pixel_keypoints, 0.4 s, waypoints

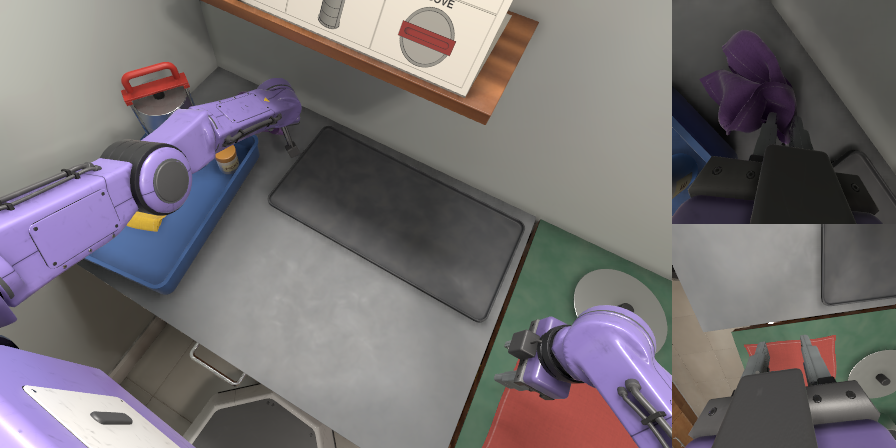R 277 222 625, -11 41 90, 47 -78 41, 46. L -148 -249 978, -16 -6 98, 97 -21 15, 22. Base. Camera 798, 4 -45 -89

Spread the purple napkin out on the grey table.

R720695500 L441333500446347499433350501 B500500500
